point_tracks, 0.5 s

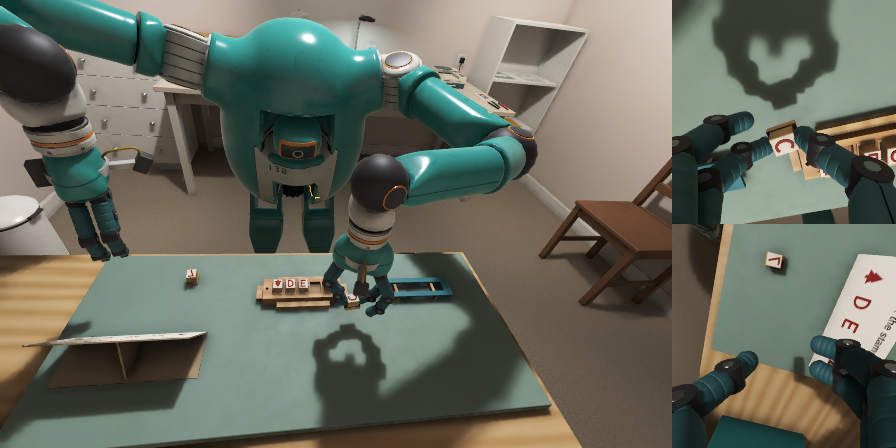R -336 20 454, -10 77 63, 47 60 -65, 42, tips 0 -30 146, 12 30 146, -12 29 147. L 29 131 521, -10 77 63, -98 -19 7, 23, tips 0 16 146, 12 -32 146, -12 -15 147. Base. Camera 504, 11 -77 -63
0: (76.6, 165.1, 0.379)
1: (111.5, 223.9, 0.475)
2: (110.9, 249.8, 0.434)
3: (0.000, -0.030, 0.146)
4: (0.012, 0.030, 0.146)
5: (-0.012, 0.029, 0.147)
10: (363.1, 249.0, 0.445)
11: (339.5, 296.5, 0.522)
12: (364.1, 301.6, 0.519)
13: (0.000, 0.016, 0.146)
14: (0.012, -0.032, 0.146)
15: (-0.012, -0.015, 0.147)
base: (0.000, 0.000, 0.000)

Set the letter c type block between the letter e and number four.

0: (76.5, 165.0, 0.379)
1: (111.4, 223.7, 0.475)
2: (110.8, 249.8, 0.434)
10: (337.1, 229.7, 0.463)
11: (326.1, 275.3, 0.547)
12: (333.3, 286.7, 0.529)
13: (0.000, 0.010, 0.144)
14: (0.012, -0.033, 0.146)
15: (-0.012, -0.004, 0.143)
